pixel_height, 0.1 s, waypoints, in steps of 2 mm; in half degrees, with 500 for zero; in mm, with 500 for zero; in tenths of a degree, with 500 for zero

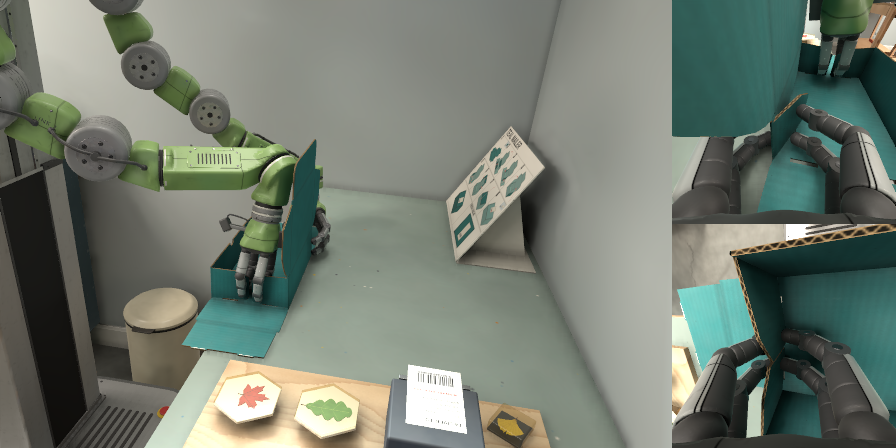R -132 539 844, -14 96 -24, 15 26 95, 0, tips 17 -9 145, 18 4 143, -18 1 141, -18 -11 145. L -33 524 1036, 5 35 -93, -100 1 -5, 21, tips 18 20 145, 18 -17 144, -18 -19 145, -18 16 143. Base. Camera 1381, 3 41 91, 100 -7 0

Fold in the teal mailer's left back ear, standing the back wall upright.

R246297415500499503500t501516492i500479489m500483492r500528486 L307241429501498501518t500511503i500492502m500493502r500507502 B500500500
